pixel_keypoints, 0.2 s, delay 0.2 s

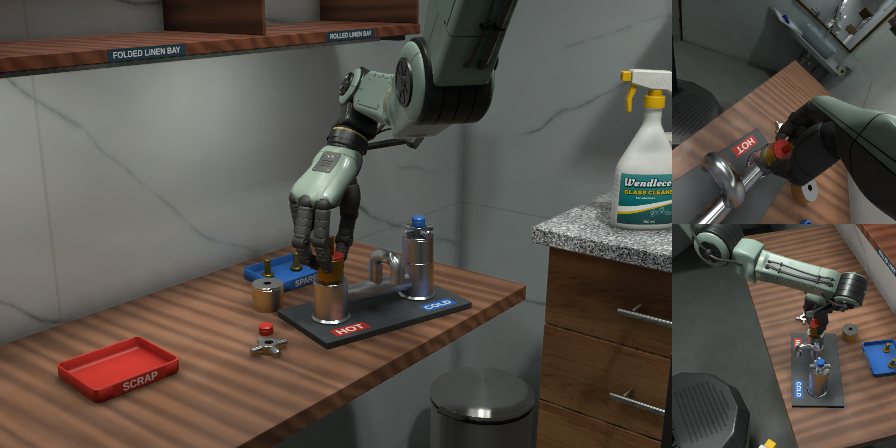R -8 49 1243, 0 96 29, -59 24 -77, 30, tips 20 31 148, 31 79 150, 7 80 149, -13 52 67. Camera 517, -1 -96 -29

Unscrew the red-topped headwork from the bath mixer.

R492432500499542496488551504t501523493i498487496m500489496r500500500
